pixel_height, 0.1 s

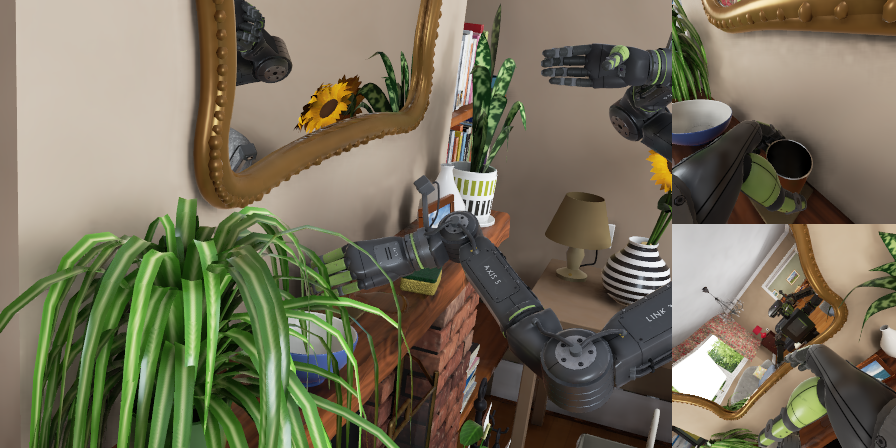R 421 141 1516, -75 8 -65, -65 3 76, 96, tips 15 -12 123, 21 106 124, 4 106 125, -13 107 122, -28 104 102. L 44 508 1377, -54 64 55, 78 14 60, 81, tips 15 1 125, 21 -97 125, 4 -94 125, -13 -94 122, -27 -92 108. Camera 581, 3 29 96, 100 -9 0

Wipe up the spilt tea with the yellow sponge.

R576060440500500500500 L336269084500500500499t500500500i500503500m500500500r500500500l500497499
